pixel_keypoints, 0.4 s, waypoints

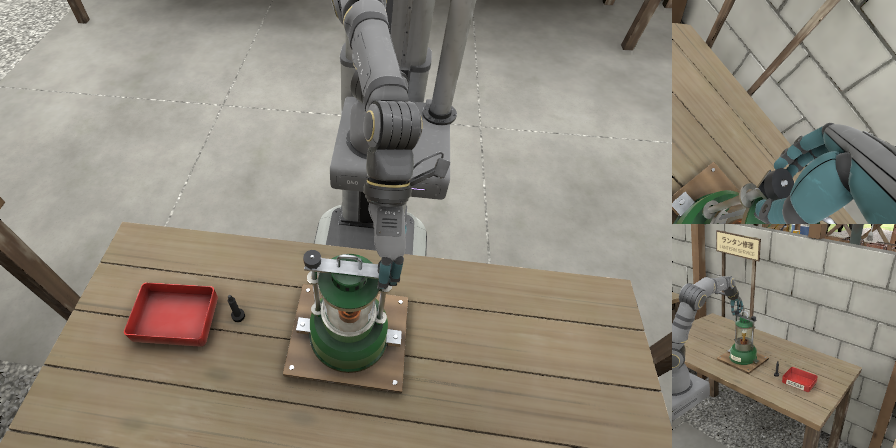R 81 66 678, 1 58 81, -8 81 -58, 32, tips 12 16 105, 17 61 106, 3 61 105. Base. Camera 868, -2 -60 -80

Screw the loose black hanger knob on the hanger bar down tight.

R558490497538550486564574503t500500500i500500500m500500500
